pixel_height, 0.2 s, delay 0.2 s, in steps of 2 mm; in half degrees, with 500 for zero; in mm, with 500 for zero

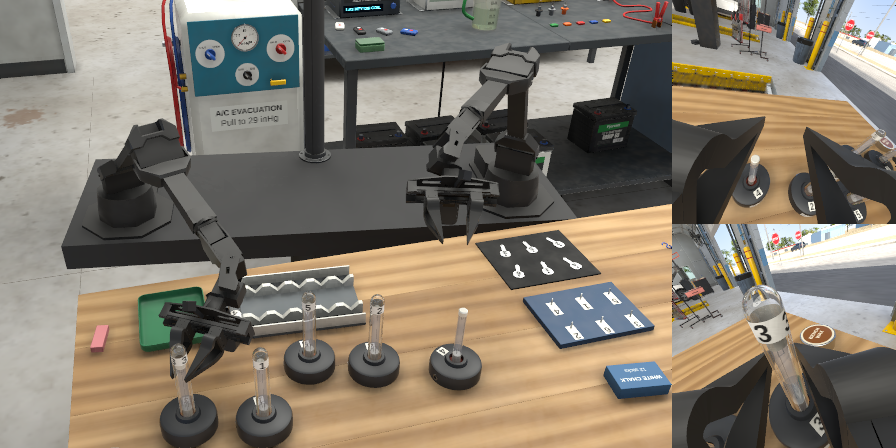R -224 749 729, -29 31 -91, -95 1 31, 22. L 194 604 885, -5 37 -93, -100 -1 5, 38. Camera 1713, 1 55 84, 100 -1 0

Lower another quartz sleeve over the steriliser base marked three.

R182376479500500500495 L454237555500500500500
